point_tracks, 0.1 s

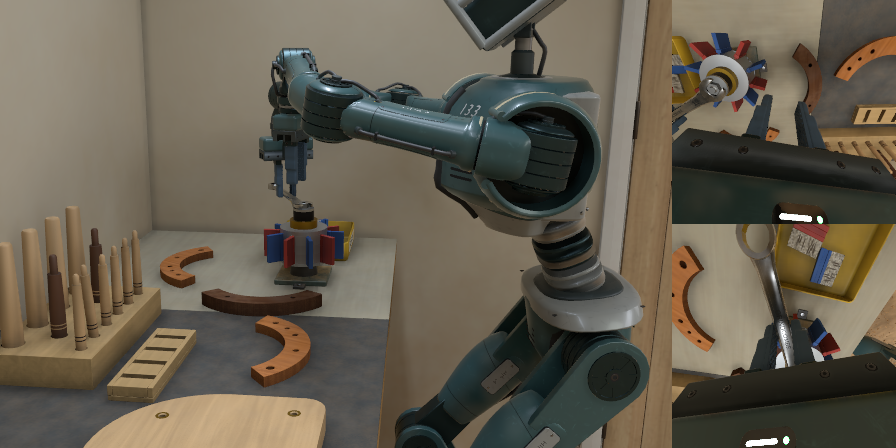R -110 -73 1734, -1 97 24, 94 -7 33, 19. L -76 -91 1494, -1 97 25, -35 23 -91, 30. Base. Camera 1271, 1 -97 -25
0: (285.1, 136.2, 1.705)
1: (276.7, 190.7, 1.728)
2: (293.8, 189.7, 1.741)
10: (294.9, 112.0, 1.464)
11: (290.0, 177.5, 1.471)
12: (300.5, 172.9, 1.517)
base: (0.000, 0.000, 0.000)

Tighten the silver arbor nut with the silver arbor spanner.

0: (296.1, 135.4, 1.712)
1: (292.2, 189.2, 1.740)
2: (301.1, 189.0, 1.743)
10: (295.3, 111.7, 1.464)
11: (290.2, 177.2, 1.471)
12: (300.7, 172.6, 1.516)
